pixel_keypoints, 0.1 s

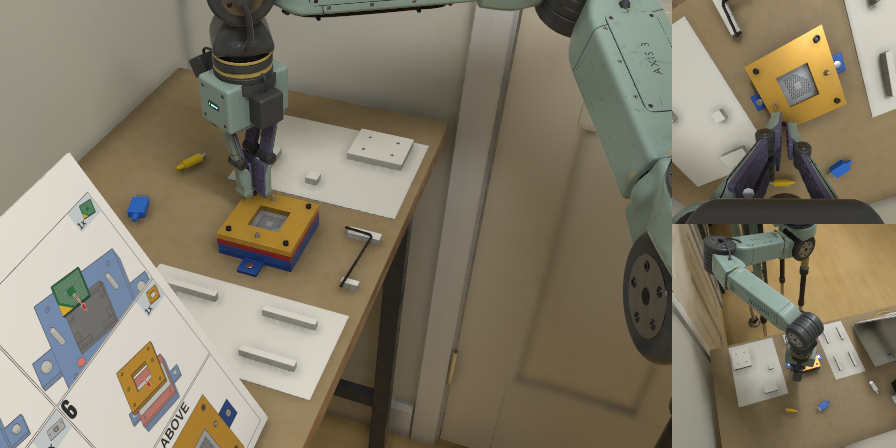R -102 -52 908, -2 76 65, -71 44 -54, 5. Base. Camera 594, 3 -76 -64

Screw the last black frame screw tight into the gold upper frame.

R410300501424429496408433506 B500500500
